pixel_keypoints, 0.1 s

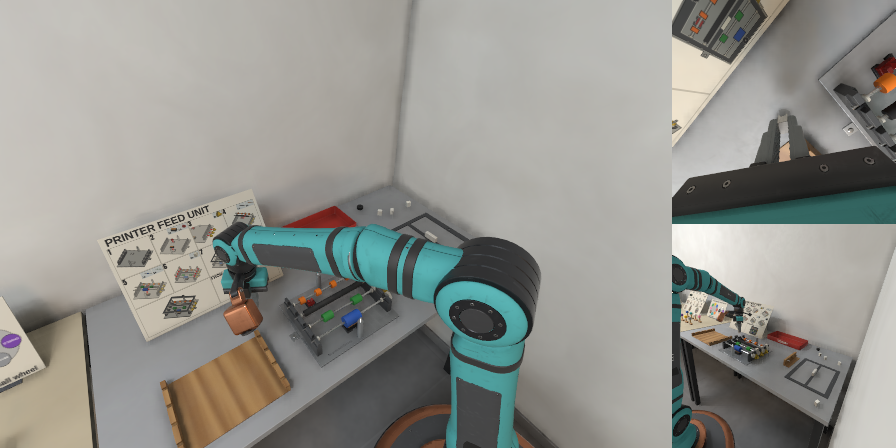R -235 223 905, 1 79 61, 100 -5 5, 13. Camera 793, -1 -79 -61

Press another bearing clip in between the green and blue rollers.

R431576459434623460441620464
